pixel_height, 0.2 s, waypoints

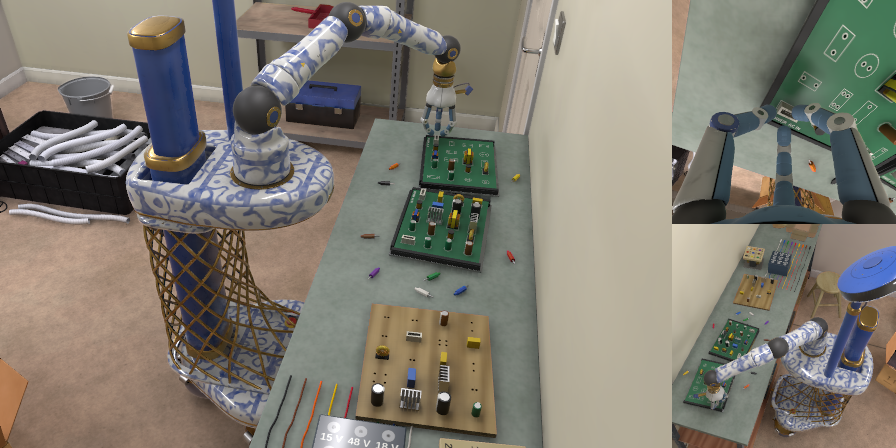R 311 880 1623, 0 100 -1, -17 -1 -99, 22, tips 0 -19 146, 16 10 146, -16 10 147. Base. Camera 940, 0 61 79, 100 0 0

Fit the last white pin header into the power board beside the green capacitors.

R437126083500502500502t500499500i500500501m499500500 B500500500
